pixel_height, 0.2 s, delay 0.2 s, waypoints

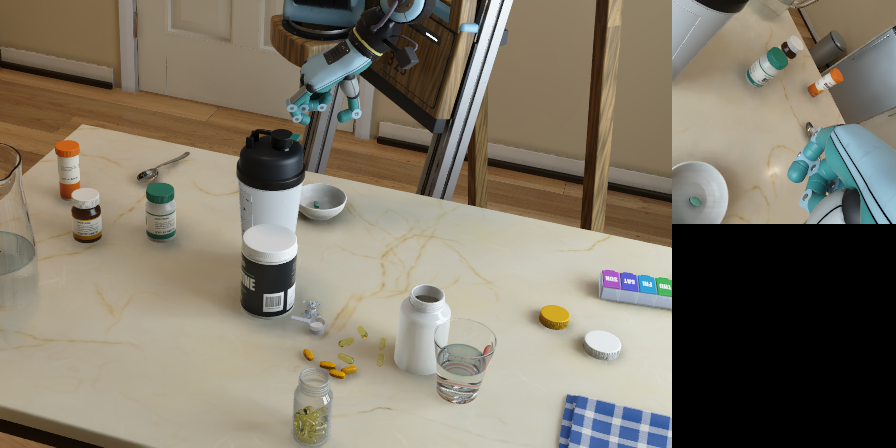R 32 764 1531, -4 99 14, -96 0 -27, 27, tips 16 17 107, 16 76 108, 6 44 74, -10 40 66, -21 39 59. Camera 906, 4 53 85, 100 -7 0

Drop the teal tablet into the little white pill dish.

R322117148501501501500t500501500i500500500m500500499r500499499l500500500
